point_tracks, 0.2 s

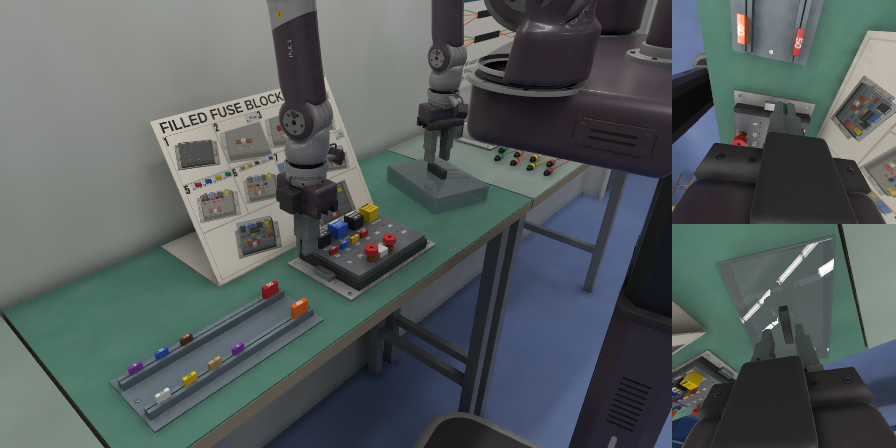R 233 -158 1222, 0 87 49, 89 -22 39, 32. L -49 34 899, -2 87 49, -73 -34 59, 4. Base. Camera 554, 1 -87 -49
0: (441.3, 103.4, 1.164)
1: (426.7, 156.5, 1.212)
2: (445.1, 152.8, 1.233)
10: (305.5, 178.5, 0.840)
11: (301.1, 240.7, 0.906)
12: (311.0, 245.9, 0.892)
base: (0.000, 0.000, 0.000)

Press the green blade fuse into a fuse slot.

0: (441.3, 103.4, 1.164)
1: (426.8, 156.5, 1.212)
2: (445.1, 152.8, 1.233)
10: (327.6, 167.9, 0.869)
11: (323.0, 229.1, 0.934)
12: (331.3, 233.1, 0.922)
